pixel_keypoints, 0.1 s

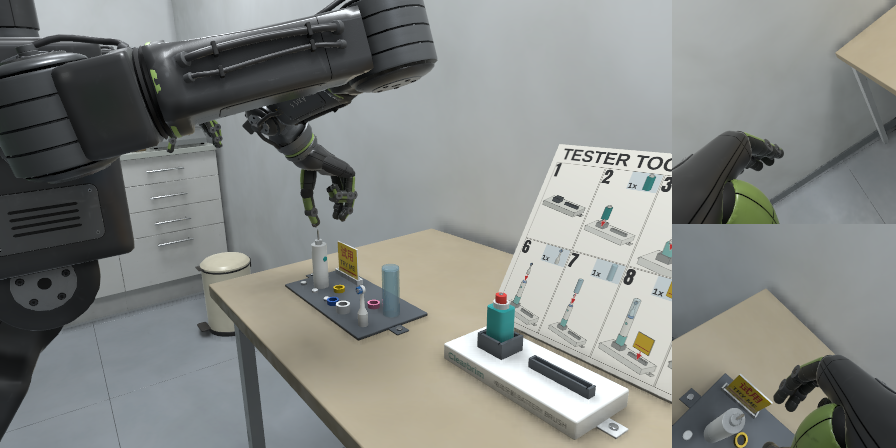R -15 -14 873, 6 96 27, 78 -21 59, 38, tips 15 20 124, 24 73 125, 6 73 125, -10 40 66, -21 39 60. L -343 -191 1182, 5 96 28, -84 19 -50, 96, tips 15 12 123, 21 -106 124, 4 -106 125, -13 -107 122, -28 -104 102. Base. Camera 379, -5 -96 -28

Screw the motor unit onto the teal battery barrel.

R478389522471490522493482520t500499500i500500500m500501500r500500500l500500500 L353306500 B500500500
